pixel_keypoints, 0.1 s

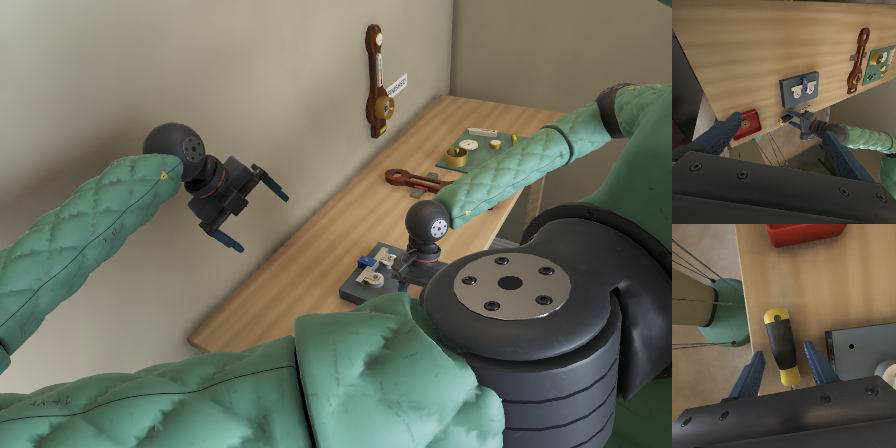R 173 189 1073, -5 93 37, -88 -22 43, 54. L -137 -6 882, 49 47 73, 66 -75 5, 110. Camera 848, -10 -79 -61

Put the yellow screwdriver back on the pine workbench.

R587531485596613486563600486 L378440500448451500398536500
